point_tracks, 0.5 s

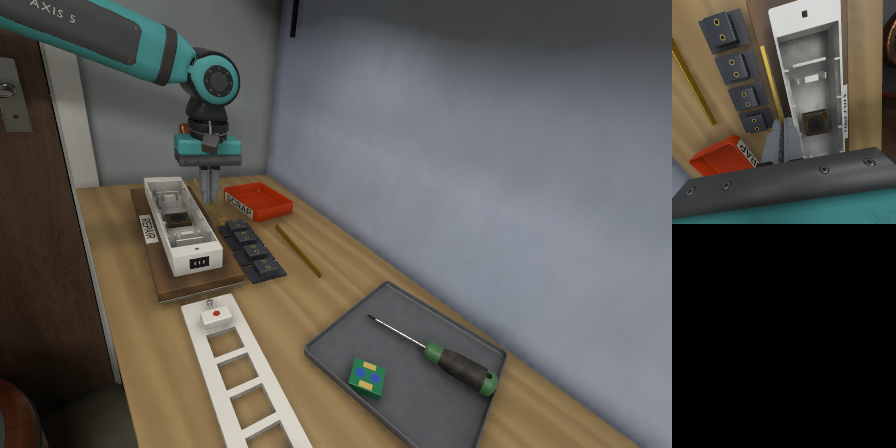R -259 -56 617, -19 87 46, -80 13 -58, 3. Camera 389, 19 -87 -45
0: (207.9, 136.8, 0.562)
1: (214.1, 195.2, 0.624)
2: (202.3, 196.1, 0.610)

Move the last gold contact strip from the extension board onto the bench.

0: (276.0, 152.8, 0.570)
1: (274.7, 209.0, 0.631)
2: (265.7, 210.0, 0.619)
